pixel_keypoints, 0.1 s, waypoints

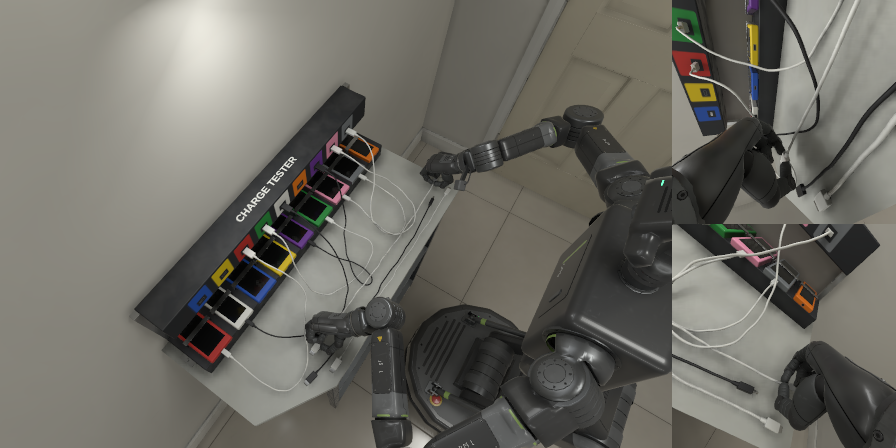R 297 -123 1225, 2 47 88, -83 -49 28, 0, tips 17 38 106, 19 53 108, 7 43 67, -10 41 60, -21 41 54. L -49 306 990, -41 84 36, 80 52 -29, 3, tips 18 -33 106, 18 -60 108, 7 -43 65, -10 -41 58, -21 -40 53. Base. Camera 1049, -1 -48 -88

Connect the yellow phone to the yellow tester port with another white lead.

R603401496598440497592436497t500505498i501495497m500501496r500501498l500501497 L499627498482686499477679497t500496499i501505497m500499498r500500499l500499499 B500501500
